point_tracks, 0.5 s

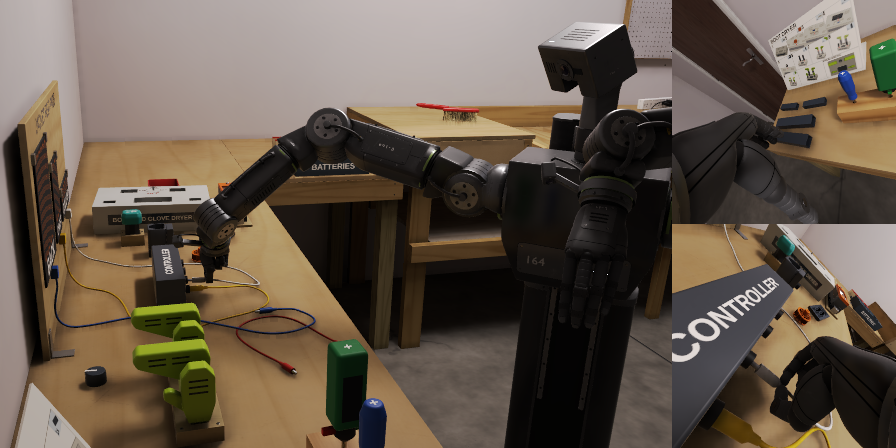R -285 129 1515, -4 95 31, -22 -31 92, 0, tips 15 31 90, 16 44 92, 6 38 53, -8 35 47, -18 35 43. L 287 91 812, -3 95 31, 45 -26 85, 81, tips 13 10 103, 18 -89 104, 3 -90 105, -11 -90 102, -24 -88 86. Base. Camera 628, 3 -95 -31
0: (206.7, 229.9, 1.478)
1: (207.9, 282.4, 1.506)
2: (207.4, 278.9, 1.524)
3: (0.015, 0.031, 0.090)
4: (0.016, 0.044, 0.092)
5: (0.006, 0.038, 0.053)
6: (-0.008, 0.035, 0.047)
7: (-0.018, 0.035, 0.043)
10: (588.8, 203.1, 0.775)
11: (580.1, 284.9, 0.855)
12: (567.4, 314.9, 0.769)
13: (0.013, 0.010, 0.103)
14: (0.018, -0.089, 0.104)
15: (0.003, -0.090, 0.105)
16: (-0.011, -0.090, 0.102)
17: (-0.024, -0.088, 0.086)
base: (0.000, 0.000, 0.000)

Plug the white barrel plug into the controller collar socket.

0: (203.5, 229.8, 1.476)
1: (204.7, 282.5, 1.503)
2: (204.3, 278.9, 1.522)
3: (0.015, 0.037, 0.088)
4: (0.017, 0.039, 0.089)
5: (0.006, 0.037, 0.054)
10: (589.0, 203.1, 0.775)
11: (580.4, 284.8, 0.855)
12: (567.6, 314.8, 0.769)
